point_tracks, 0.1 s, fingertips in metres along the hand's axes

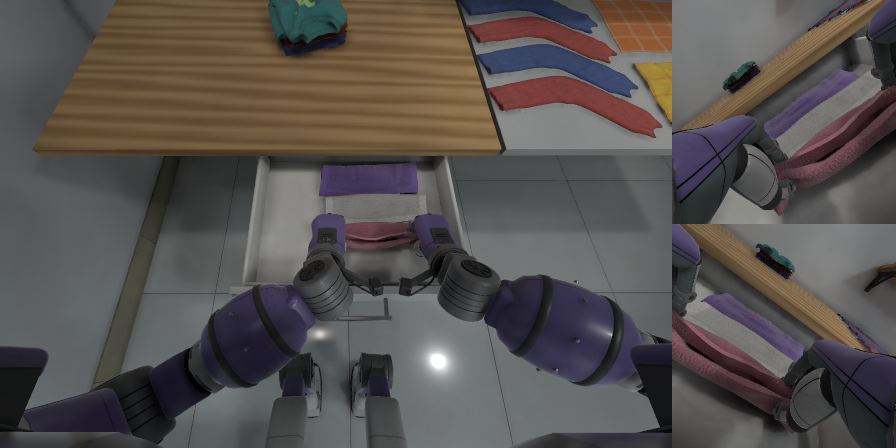R 175 36 608, 0 23 97, 0 -97 23, 4, tips 17 40 123, 22 59 126, 4 59 125, -13 54 122. L -3 36 608, 0 23 97, 0 97 -23, 5, tips 17 -39 123, 21 -59 126, 4 -59 124, -13 -55 122. Base. Head 0 66. Camera 1262, 0 -41 -91
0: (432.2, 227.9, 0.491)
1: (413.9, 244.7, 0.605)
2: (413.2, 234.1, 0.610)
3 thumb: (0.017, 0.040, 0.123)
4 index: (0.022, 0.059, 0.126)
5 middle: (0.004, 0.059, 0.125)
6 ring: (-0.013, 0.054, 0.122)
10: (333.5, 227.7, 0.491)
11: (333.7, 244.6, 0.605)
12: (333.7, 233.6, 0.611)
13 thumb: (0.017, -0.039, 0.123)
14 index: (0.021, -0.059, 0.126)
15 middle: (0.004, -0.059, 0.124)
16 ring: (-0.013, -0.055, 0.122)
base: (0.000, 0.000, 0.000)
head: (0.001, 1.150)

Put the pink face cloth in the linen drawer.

0: (431.6, 230.5, 0.494)
1: (413.5, 246.4, 0.608)
2: (412.9, 237.5, 0.613)
3 thumb: (0.018, 0.055, 0.117)
4 index: (0.020, 0.046, 0.121)
5 middle: (0.004, 0.053, 0.122)
6 ring: (-0.013, 0.053, 0.122)
10: (333.5, 230.1, 0.494)
11: (333.7, 246.1, 0.608)
12: (333.7, 237.3, 0.613)
13 thumb: (0.018, -0.055, 0.116)
14 index: (0.020, -0.047, 0.121)
15 middle: (0.004, -0.054, 0.122)
16 ring: (-0.013, -0.054, 0.122)
